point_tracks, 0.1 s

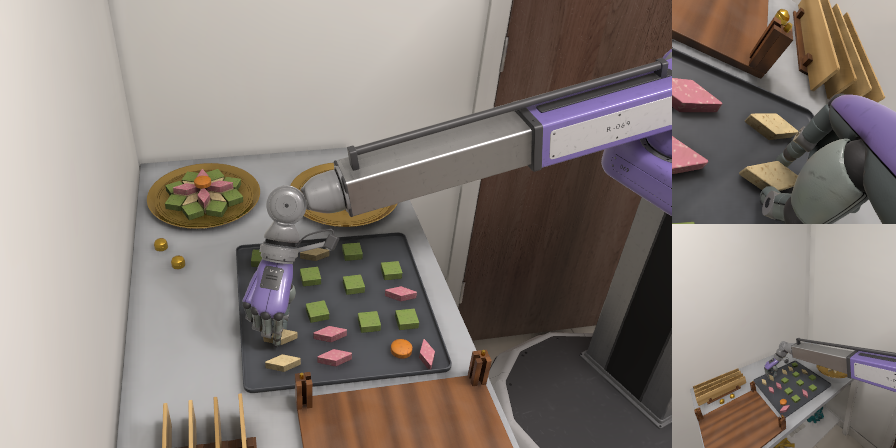R -101 194 1224, -1 79 62, -24 60 -77, 5, tips 15 29 122, 15 65 123, 6 34 83, -8 31 75, -17 31 67. Camera 1753, 2 -79 -61
0: (275.4, 282.6, 1.150)
1: (280.4, 327.1, 1.234)
2: (276.0, 337.4, 1.214)
3: (0.015, 0.029, 0.122)
4: (0.015, 0.065, 0.123)
5: (0.006, 0.034, 0.083)
6: (-0.008, 0.031, 0.075)
7: (-0.017, 0.031, 0.067)

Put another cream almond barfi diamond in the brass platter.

0: (276.2, 269.3, 1.143)
1: (280.7, 316.1, 1.225)
2: (277.2, 324.1, 1.210)
3: (0.016, 0.038, 0.120)
4: (0.017, 0.055, 0.121)
5: (0.006, 0.032, 0.079)
6: (-0.008, 0.030, 0.071)
7: (-0.015, 0.031, 0.063)
